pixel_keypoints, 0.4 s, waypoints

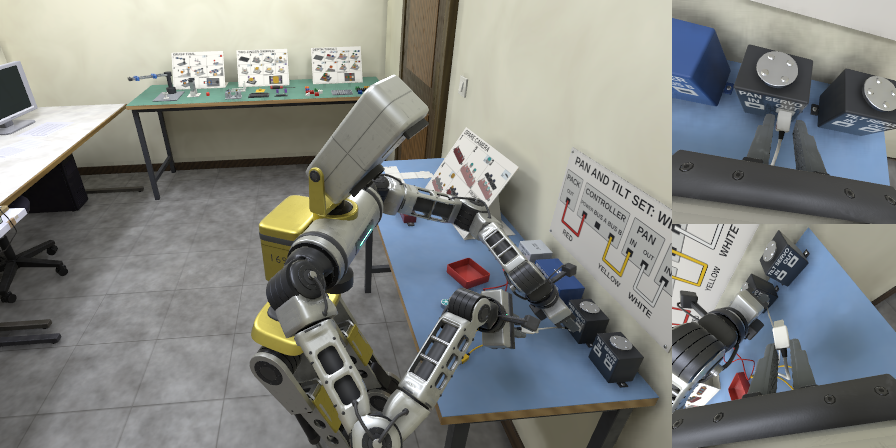R 397 227 932, 71 34 62, -10 92 -38, 16. L 581 244 1069, 70 58 42, 8 51 -85, 24. Base. Camera 1627, -2 -86 -51

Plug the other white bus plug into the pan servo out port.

R697637563717665547720677547 L693561521723619500718598505
